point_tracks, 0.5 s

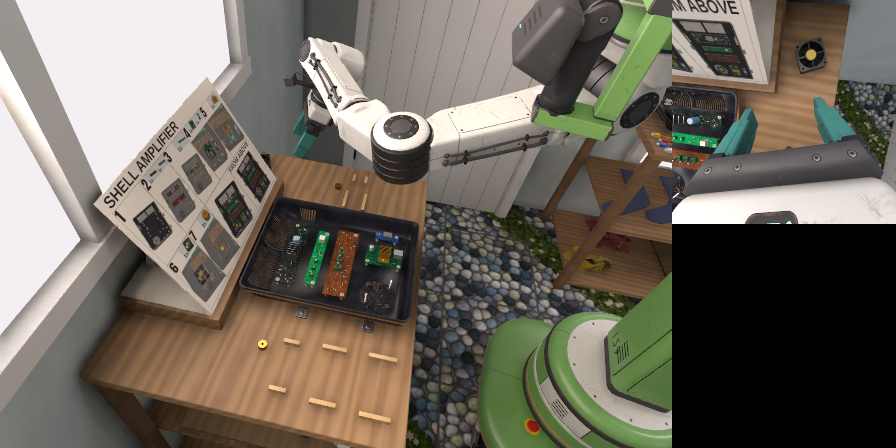R -91 -209 1067, -48 63 61, -8 -72 69, 80. Base. Camera 778, 7 -69 -72
0: (320.8, 101.4, 0.994)
1: (299.2, 151.8, 1.033)
2: (298.5, 128.5, 1.101)
base: (0.000, 0.000, 0.000)

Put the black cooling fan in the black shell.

0: (284.2, 89.1, 1.034)
1: (265.3, 138.6, 1.069)
2: (263.4, 116.6, 1.136)
